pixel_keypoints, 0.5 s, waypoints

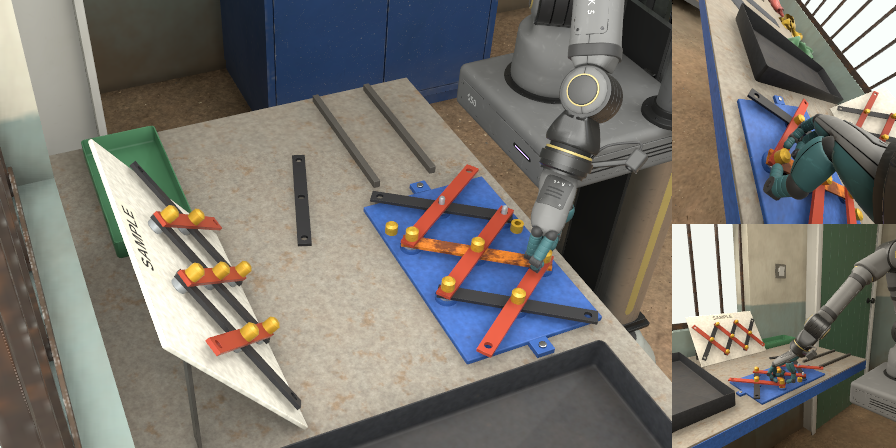R 267 46 1170, -2 75 66, -52 56 -65, 15, tips 14 20 90, 14 59 92, 5 36 62. Base. Camera 830, 2 -75 -66

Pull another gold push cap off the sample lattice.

R720443501707541499699559504t501504500i501491500m500500500 B501499500
